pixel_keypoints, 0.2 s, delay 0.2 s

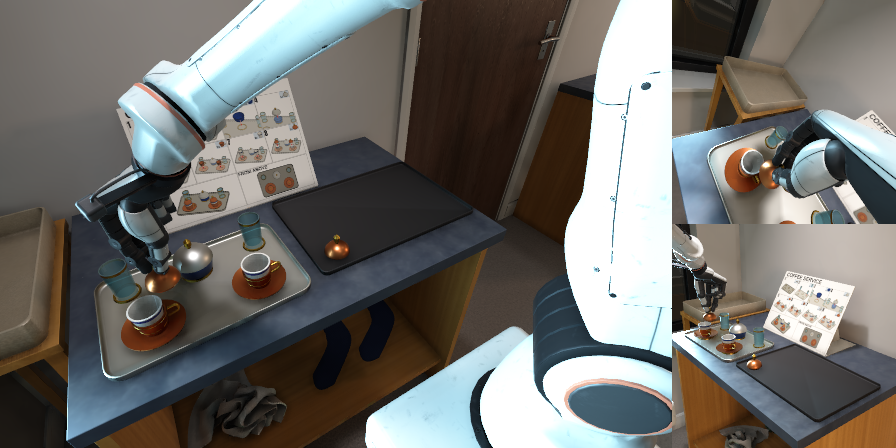R -293 60 571, 2 78 63, -89 -27 37, 2, tips 22 54 176, 33 77 178, 9 78 178, -15 61 80, -31 59 72. Base. Camera 1348, -2 -78 -62

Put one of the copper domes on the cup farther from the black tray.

R258486464295580470288574466t500513496i498494498m499493497r500500500l501499500 B500500500
